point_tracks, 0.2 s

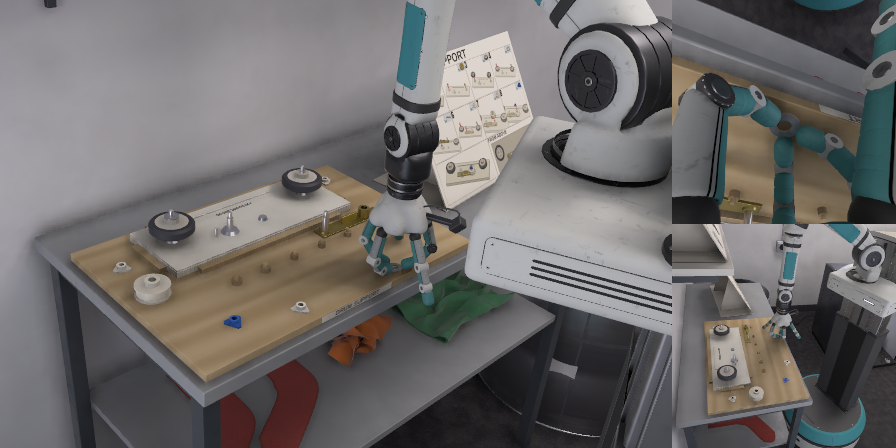R 101 76 1342, -7 86 50, -98 3 -18, 20, tips 0 -18 132, 100 -32 140, 11 15 132, -10 14 132, -102 -33 139. Base. Camera 748, 7 -86 -50
0: (401.2, 206.5, 1.282)
1: (404.7, 266.5, 1.346)
2: (382.3, 267.4, 1.339)
3: (0.000, -0.018, 0.132)
4: (0.100, -0.032, 0.140)
5: (0.011, 0.015, 0.132)
6: (-0.010, 0.014, 0.132)
7: (-0.102, -0.033, 0.139)
base: (0.000, 0.000, 0.000)

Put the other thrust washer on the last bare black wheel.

0: (397.2, 194.4, 1.284)
1: (396.8, 255.3, 1.346)
2: (382.8, 255.8, 1.341)
3: (0.000, -0.014, 0.130)
4: (0.101, -0.032, 0.140)
5: (0.008, 0.011, 0.130)
6: (-0.008, 0.011, 0.130)
7: (-0.101, -0.033, 0.140)
